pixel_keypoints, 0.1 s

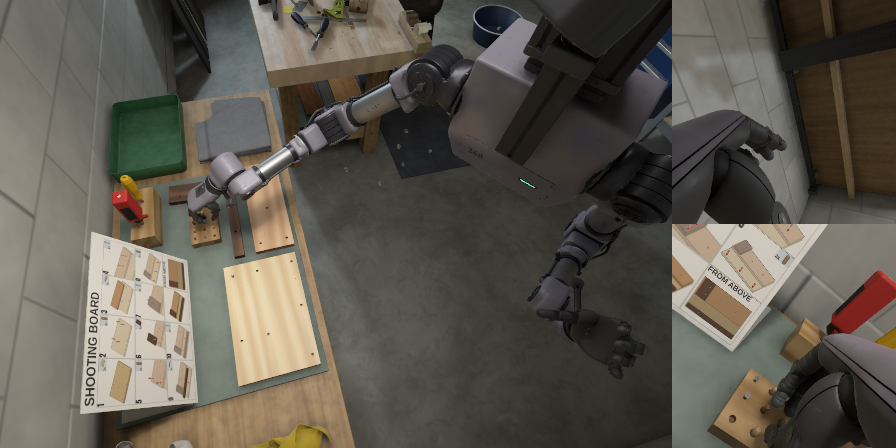R -395 -19 1155, -3 50 87, -97 21 -15, 15, tips 15 32 124, 22 62 125, 5 62 125, -11 40 66, -27 37 60. L 386 160 588, -85 -20 -48, -48 -9 87, 96, tips 15 12 123, 26 -106 124, 5 -106 125, -16 -106 122, -40 -102 103. Base. Camera 1109, 2 -49 -87

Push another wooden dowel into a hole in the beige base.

R363463515378494513370496514t500500500i500500500m500500500r500500500l500500499 L778657500 B500500500
